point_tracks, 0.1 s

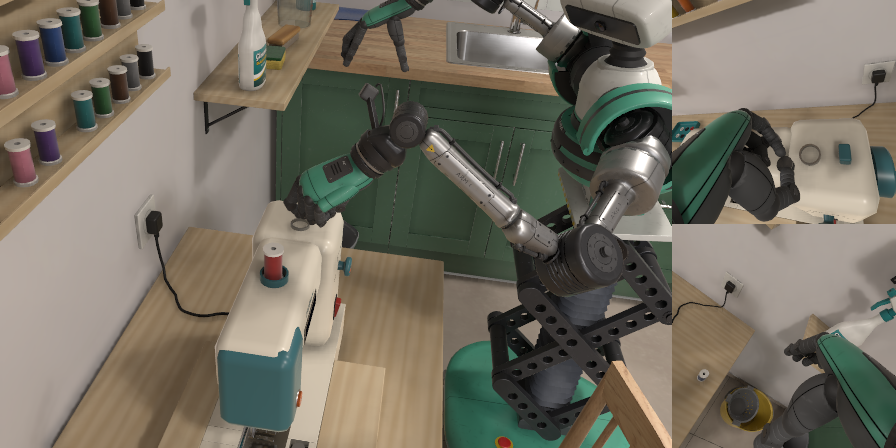R 80 -325 1288, -6 83 55, -99 -13 9, 96, tips 15 -12 123, 21 106 124, 4 106 125, -13 107 122, -28 104 102. L -33 -13 1004, -16 63 76, 94 -14 31, 7, tips 18 -31 107, 18 -61 109, 6 -44 64, -10 -43 57, -22 -41 52. Camera 1644, 6 -83 -55
0: (380.8, 1.1, 1.221)
1: (403.4, 65.1, 1.283)
2: (346.4, 58.8, 1.293)
3: (0.015, -0.012, 0.123)
4: (0.021, 0.106, 0.124)
5: (0.004, 0.106, 0.125)
6: (-0.013, 0.107, 0.122)
7: (-0.028, 0.104, 0.102)
10: (325.2, 161.7, 0.912)
11: (322.1, 213.9, 1.008)
12: (306.0, 216.2, 1.000)
13: (0.018, -0.031, 0.107)
14: (0.018, -0.061, 0.109)
15: (0.006, -0.044, 0.064)
16: (-0.010, -0.043, 0.057)
17: (-0.022, -0.041, 0.052)

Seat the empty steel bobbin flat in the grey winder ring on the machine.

0: (381.2, 1.0, 1.221)
1: (403.8, 65.0, 1.282)
2: (346.7, 58.7, 1.293)
10: (318.7, 165.1, 0.912)
11: (312.7, 217.4, 1.006)
12: (300.7, 219.3, 0.999)
13: (0.017, -0.034, 0.105)
14: (0.019, -0.054, 0.106)
16: (-0.011, -0.043, 0.057)
17: (-0.021, -0.041, 0.052)
